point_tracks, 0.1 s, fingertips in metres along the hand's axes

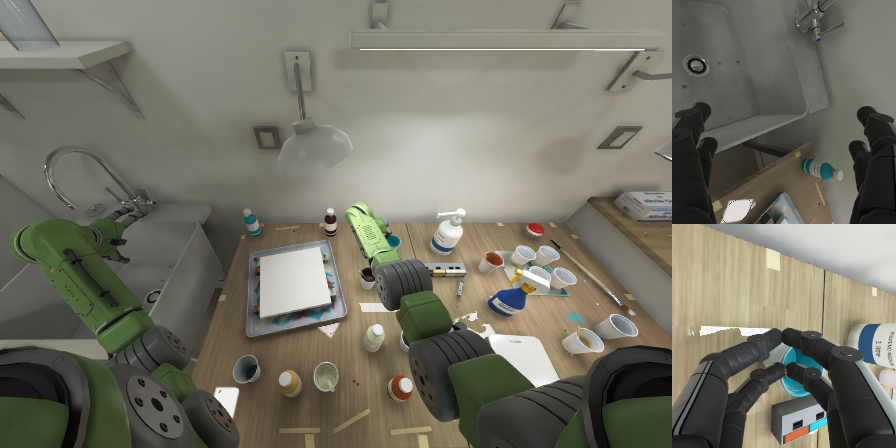R 195 42 946, 48 27 84, 85 -40 -35, 0, tips 18 -8 146, 18 5 147, -18 8 147, -18 -6 147. L -625 33 671, -30 0 95, 29 -95 9, 126, tips 18 74 147, 18 -74 147, -18 -74 147, -18 74 147. Base. Head 0 48. Camera 833, 0 -67 -75
0: (371.5, 225.6, 0.845)
1: (378.9, 233.8, 0.949)
2: (383.3, 232.0, 0.942)
3 thumb: (0.018, -0.008, 0.146)
4 index: (0.018, 0.005, 0.147)
5 middle: (-0.018, 0.008, 0.147)
6 ring: (-0.018, -0.006, 0.147)
10: (98.2, 236.5, 0.556)
11: (135.4, 211.0, 0.677)
12: (117.3, 257.7, 0.664)
13 thumb: (0.018, 0.074, 0.147)
14 index: (0.018, -0.074, 0.147)
15 middle: (-0.018, -0.074, 0.147)
16 ring: (-0.018, 0.074, 0.147)
base: (0.000, 0.000, 0.000)
head: (-0.001, 0.838)

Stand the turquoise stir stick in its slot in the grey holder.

0: (371.5, 225.6, 0.845)
1: (379.0, 233.8, 0.949)
2: (383.3, 232.0, 0.942)
3 thumb: (0.018, -0.005, 0.145)
4 index: (0.018, 0.001, 0.145)
5 middle: (-0.018, 0.003, 0.145)
6 ring: (-0.018, -0.001, 0.145)
10: (98.1, 236.6, 0.556)
11: (135.3, 211.0, 0.677)
12: (117.2, 257.7, 0.664)
